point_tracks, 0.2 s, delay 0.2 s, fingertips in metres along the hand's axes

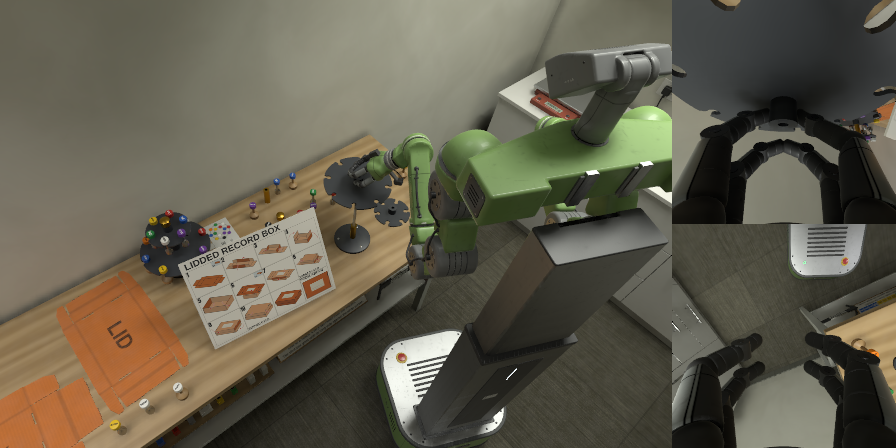R 635 -125 1565, -4 61 79, -97 16 -18, 46, tips 18 -31 146, 18 31 147, -18 31 147, -18 -31 147. L 61 -157 1447, -66 19 73, -42 71 -56, 21, tips 19 17 146, 18 -20 146, -18 -5 141, -18 5 141. Base. Camera 1324, 4 -61 -79
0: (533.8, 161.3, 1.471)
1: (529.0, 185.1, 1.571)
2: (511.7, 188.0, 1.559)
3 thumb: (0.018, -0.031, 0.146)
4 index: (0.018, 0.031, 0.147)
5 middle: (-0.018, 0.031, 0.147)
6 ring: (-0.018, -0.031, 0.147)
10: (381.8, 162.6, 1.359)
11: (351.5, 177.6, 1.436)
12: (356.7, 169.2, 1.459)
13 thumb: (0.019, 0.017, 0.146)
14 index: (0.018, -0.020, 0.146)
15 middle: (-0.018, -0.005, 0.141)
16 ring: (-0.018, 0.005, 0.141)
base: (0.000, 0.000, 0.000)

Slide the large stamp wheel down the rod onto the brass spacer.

0: (533.8, 161.3, 1.471)
1: (529.1, 185.1, 1.571)
2: (511.7, 188.0, 1.559)
10: (382.4, 173.4, 1.342)
11: (352.1, 188.1, 1.417)
12: (354.7, 182.4, 1.432)
13 thumb: (0.018, -0.013, 0.131)
14 index: (0.018, 0.023, 0.120)
15 middle: (-0.018, 0.022, 0.123)
16 ring: (-0.018, -0.022, 0.123)
